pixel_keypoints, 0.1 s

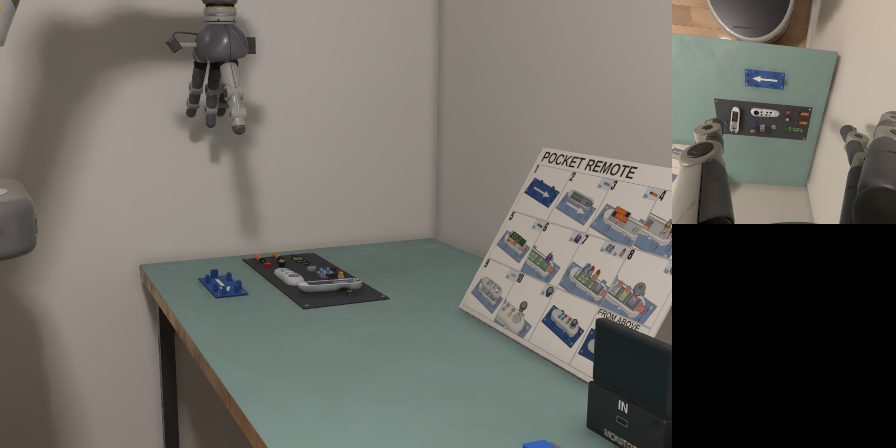R -210 -195 1571, 1 98 19, -41 -17 90, 152, tips 0 -93 176, 30 123 159, 0 90 178, -30 123 159. Camera 404, -1 -98 -19

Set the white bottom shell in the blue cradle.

R388246497404347498379340496t500509500i500502498m500491500r500502498
